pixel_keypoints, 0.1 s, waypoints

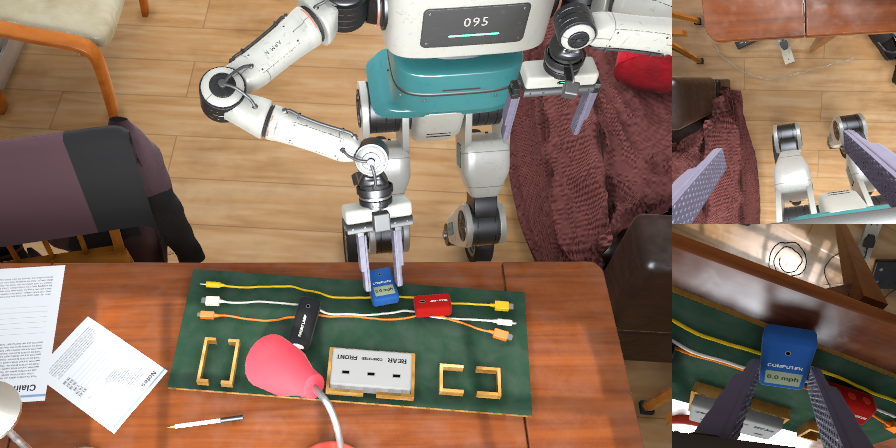R 93 114 1516, 10 93 35, 98 -16 13, 53. L 400 -185 1489, 0 56 83, -100 8 -5, 128. Base. Camera 2113, 0 -56 -83

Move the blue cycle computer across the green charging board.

R541493491530582491561574491 L716292500 B500500500
